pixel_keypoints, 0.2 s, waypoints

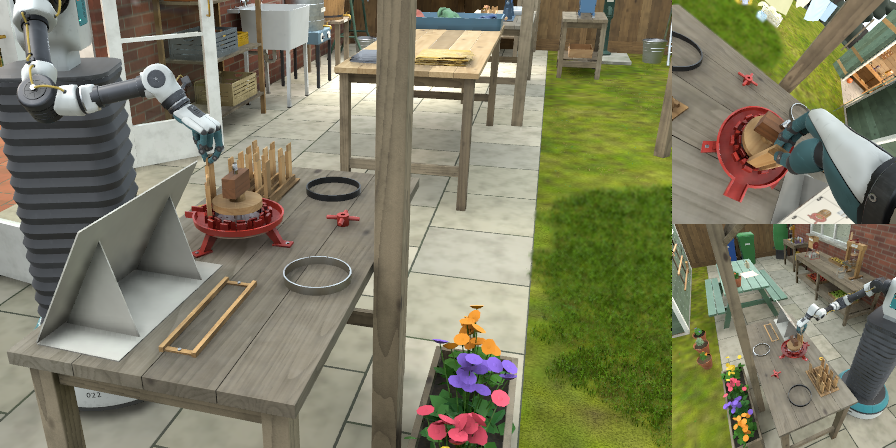R -323 -170 1716, 3 91 41, 96 9 -27, 2, tips 15 40 125, 23 57 126, 7 56 125, -10 42 57, -22 41 52. Base. Camera 1509, -1 -92 -40

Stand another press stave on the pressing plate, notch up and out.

R369333501371402501376403502t501508498i499496499m500496498r500500500l501499501 B500500500
